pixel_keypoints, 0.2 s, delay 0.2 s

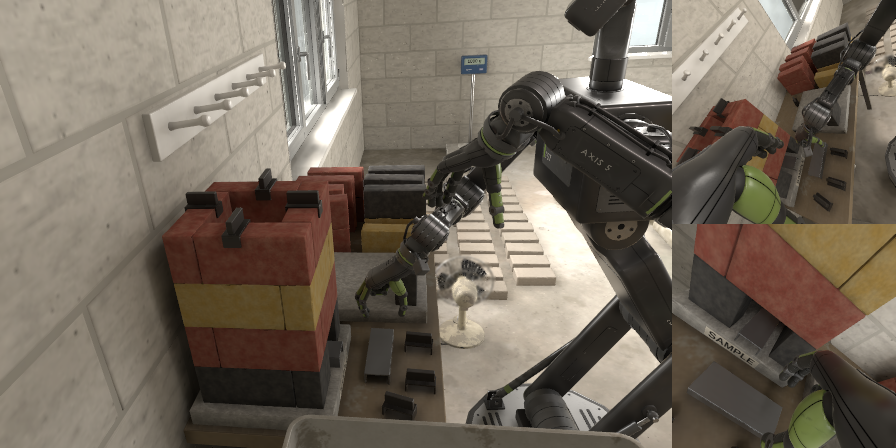R 110 201 1155, 8 90 43, -99 0 17, 66, tips 15 7 124, 24 87 125, 6 87 125, -10 40 66, -22 39 60. L 220 -25 824, 6 89 45, 55 34 -76, 96, tips 15 12 123, 21 -106 124, 4 -106 125, -13 -107 122, -28 -104 102. Base. Camera 813, -7 -89 -44

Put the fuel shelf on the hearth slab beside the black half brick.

R541594504564661502524659503t500500500i500500500m500500500r500500500l501501500 L636372499
